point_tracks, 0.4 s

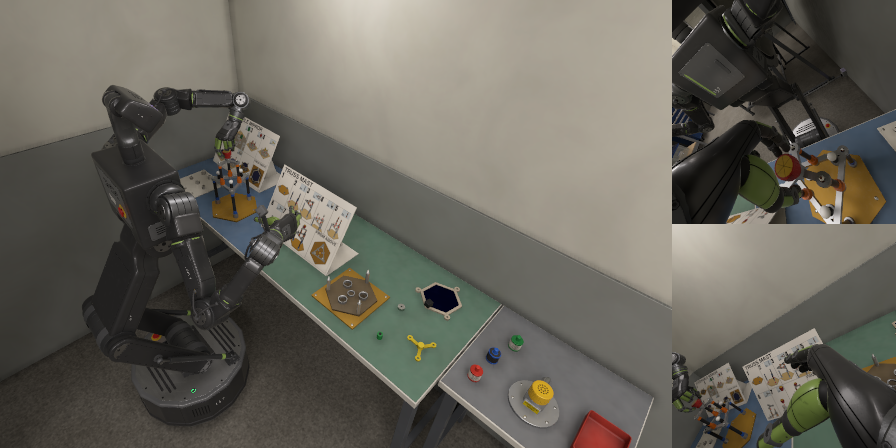R -191 -30 1245, -47 -30 83, 87 -27 40, 96, tips 15 -12 123, 21 106 124, 4 106 125, -13 107 122, -28 104 102. L -469 -312 1701, -4 77 63, 55 -51 66, 47, tips 15 -16 124, 24 -78 125, 6 -78 126, -10 -40 66, -22 -39 59. Base. Camera 1141, 4 -78 -63
0: (288.7, 225.1, 1.146)
1: (256.7, 218.5, 1.222)
2: (291.2, 208.8, 1.269)
3: (0.015, -0.012, 0.123)
4: (0.021, 0.106, 0.124)
5: (0.004, 0.106, 0.125)
6: (-0.013, 0.107, 0.122)
7: (-0.028, 0.104, 0.102)
10: (222.1, 124.6, 1.625)
11: (231.7, 147.5, 1.723)
12: (220.2, 153.6, 1.679)
13: (0.015, -0.016, 0.124)
14: (0.024, -0.078, 0.125)
15: (0.006, -0.078, 0.126)
16: (-0.010, -0.040, 0.066)
17: (-0.022, -0.039, 0.059)
base: (0.000, 0.000, 0.000)

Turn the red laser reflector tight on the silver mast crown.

0: (288.2, 224.7, 1.146)
1: (256.3, 218.2, 1.222)
2: (290.8, 208.5, 1.269)
10: (221.6, 124.6, 1.624)
11: (225.4, 146.8, 1.725)
12: (225.6, 154.5, 1.675)
13: (0.015, -0.016, 0.125)
17: (-0.021, -0.039, 0.059)
